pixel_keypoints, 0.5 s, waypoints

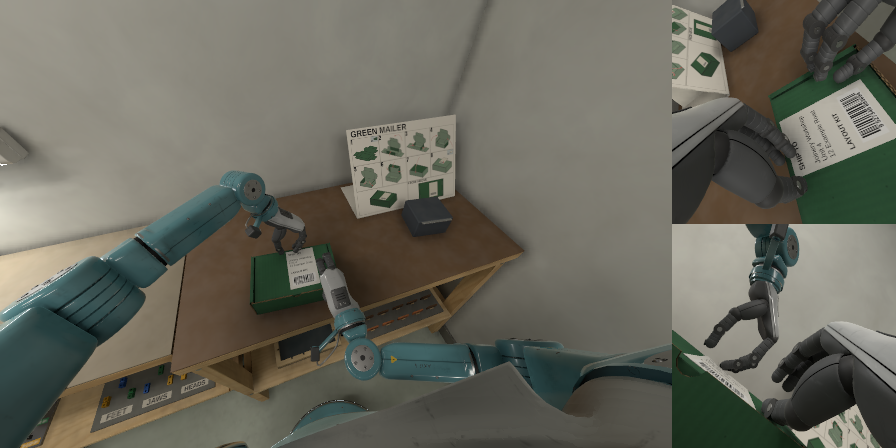R -33 115 572, -27 -24 93, -16 -95 -28, 20, tips 15 30 124, 21 65 125, 4 66 125. L -132 69 618, -19 78 60, -86 17 -49, 25, tips 15 -29 124, 21 -67 126, 4 -70 127. Base. Head -16 47. Camera 586, 0 -68 -73

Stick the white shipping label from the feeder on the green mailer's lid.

R498604508488584511484552502t501479502i500500500m500499500 L450498479440551482453547477t500501501i500501500m500504499 B500500500 E500500
